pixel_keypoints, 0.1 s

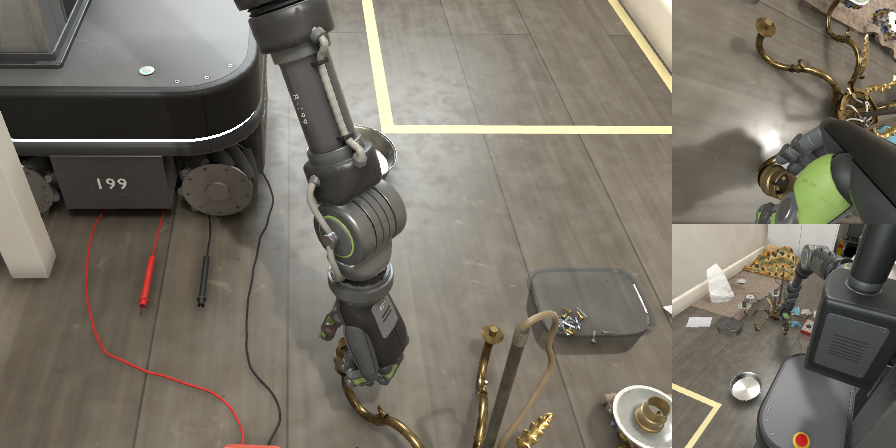R 15 146 778, -51 46 73, 72 69 6, 43, tips 16 20 113, 26 79 114, 7 80 114, -12 47 63, -26 44 58. Camera 756, 4 -70 -71

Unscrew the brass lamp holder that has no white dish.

R556658474499647510524727490t500500500i499500500m500500500r500500500l500500499
